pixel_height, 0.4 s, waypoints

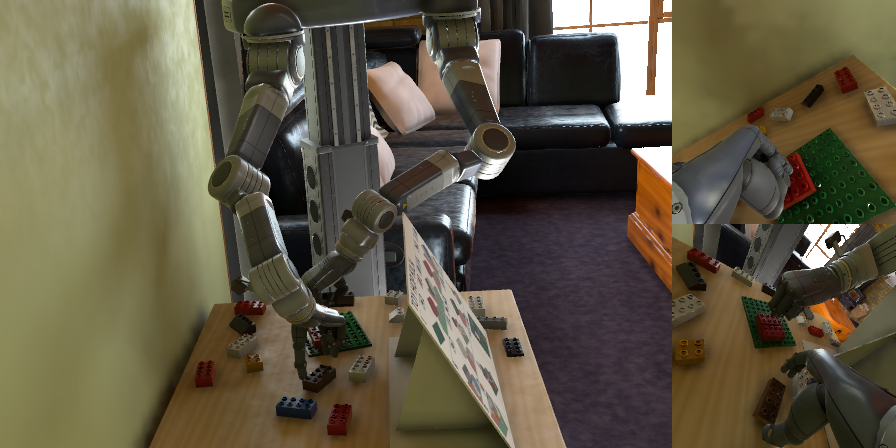R -91 731 1386, 0 100 0, 54 0 84, 76, tips 15 1 124, 24 92 125, 7 92 126, -10 40 66, -22 39 60. L -80 723 1561, 0 100 1, 97 0 25, 0, tips 21 -44 80, 17 -49 125, 6 -44 74, -10 -40 66, -22 -39 60. Base. Camera 777, -2 32 95, 100 8 0

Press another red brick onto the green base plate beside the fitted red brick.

R316360047500500500501t501500500i500501500m500500500r500500499l500500500 L324318047t500500501i500500500m500500500l500500500 B500500500
